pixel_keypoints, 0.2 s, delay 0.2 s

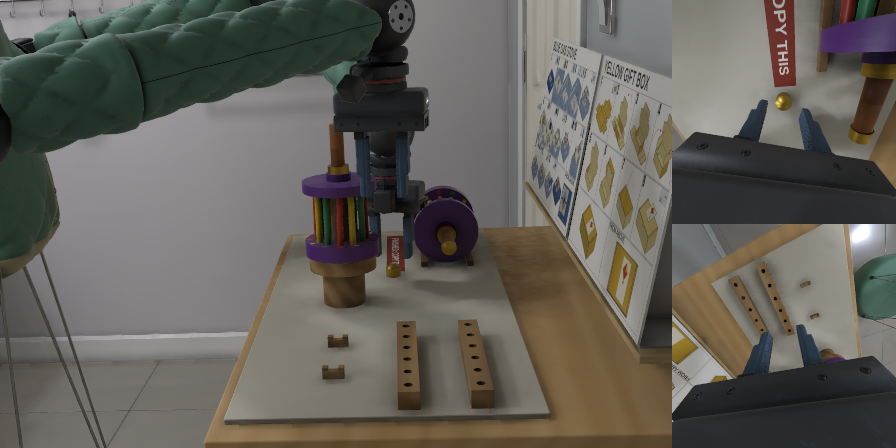R 60 -47 1142, 5 97 25, -97 -1 23, 35. L 99 45 1587, 5 97 25, 93 4 -36, 45. Camera 509, -5 -97 -26

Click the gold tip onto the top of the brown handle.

R544301495569444495526445495 L553437500574539499537536501
